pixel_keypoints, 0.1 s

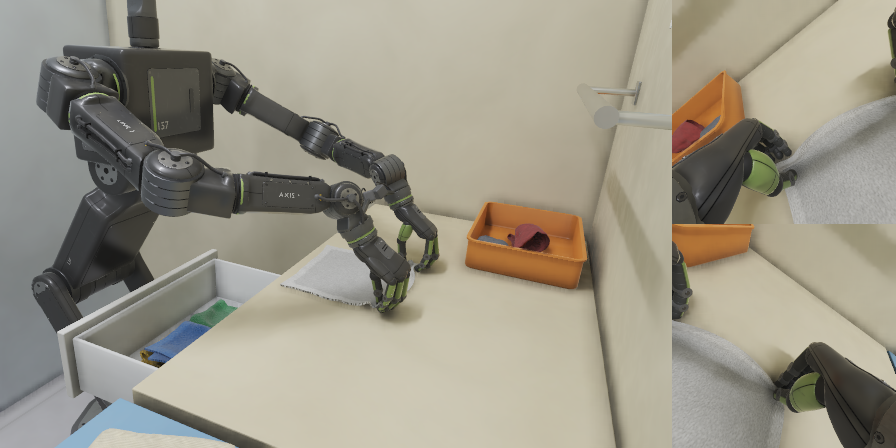R 98 150 947, -7 89 45, 91 24 -33, 0, tips 14 36 125, 19 50 125, 3 49 126, -12 47 122, -27 49 110. L 178 92 1122, -15 94 31, -91 -25 33, 22, tips 15 -28 125, 21 -63 126, 4 -67 125, -12 -66 122, -28 -67 109. Base. Camera 1293, 5 -94 -34

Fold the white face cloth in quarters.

R556535500544612500553616500t503522492i500487495m501495498r500500500l500500500 L585486501567554500580561503t500495500i500507500m500504501r500505500l500505500 B500500500
